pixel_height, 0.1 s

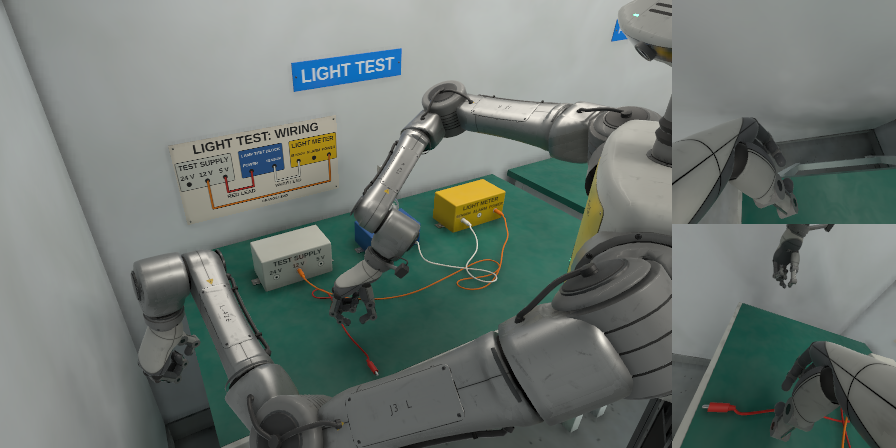R 16 708 738, 7 99 -13, -100 7 -2, 8, tips 17 34 122, 18 68 124, 7 47 80, -11 43 71. L -321 668 605, 27 84 47, 57 -53 63, 9, tips 17 -33 122, 18 -69 124, 7 -47 80, -11 -43 71. Base. Camera 777, -2 52 85, 100 4 0

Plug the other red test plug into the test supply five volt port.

R358328061499481504499t500500500i500500500m500500500r501500500 L184359109500500500501t500500501i500500500m500500500r500500500 B500500500
